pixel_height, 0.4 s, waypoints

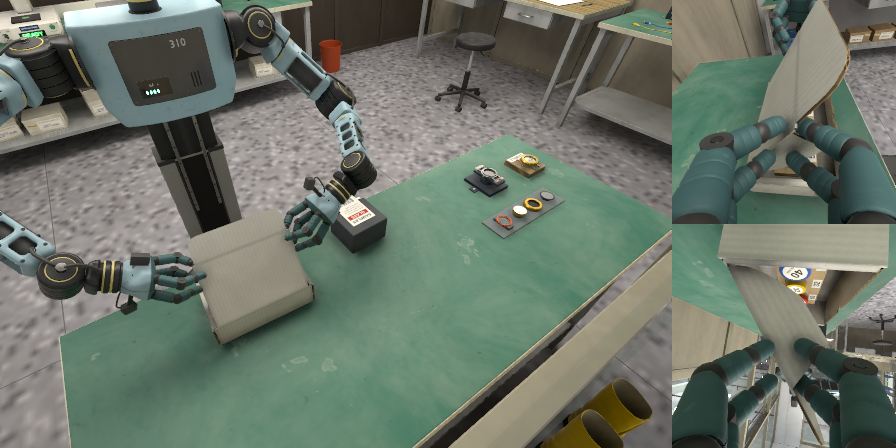R -294 591 443, 83 46 32, -42 13 90, 16, tips 18 -16 131, 19 17 132, -19 15 132, -19 -14 131. L -104 591 552, -70 46 -55, -56 13 82, 3, tips 18 14 131, 19 -6 128, -19 -15 131, -19 10 129. Base. Camera 752, -1 70 71, 100 1 0

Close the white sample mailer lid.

R196274137465502502484t500505498i500489496m500490496r500509497 L287238137484498469501t500497499i500498501m500507498r500501501 B500500500
